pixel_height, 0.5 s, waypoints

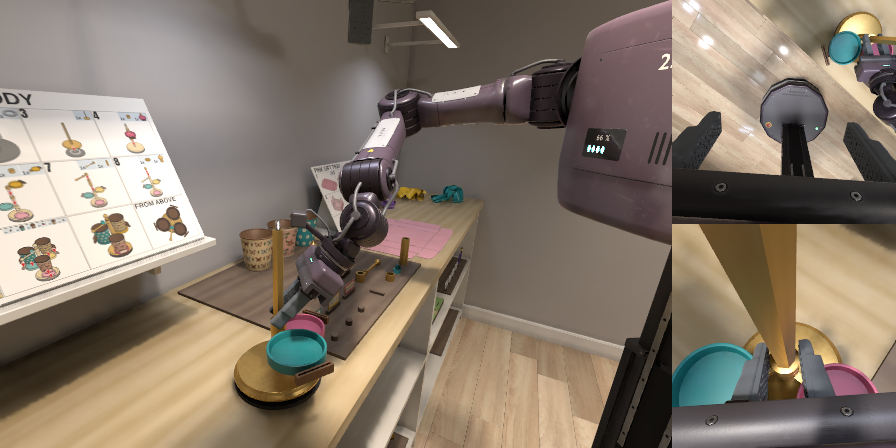R -82 317 507, -65 74 -15, -22 0 97, 26. L 25 -78 286, 0 100 0, -12 0 99, 110. Base. Camera 443, 1 29 96, 100 -4 0

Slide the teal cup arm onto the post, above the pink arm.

R279313127500500499514 L374009521500500500500 B500500500
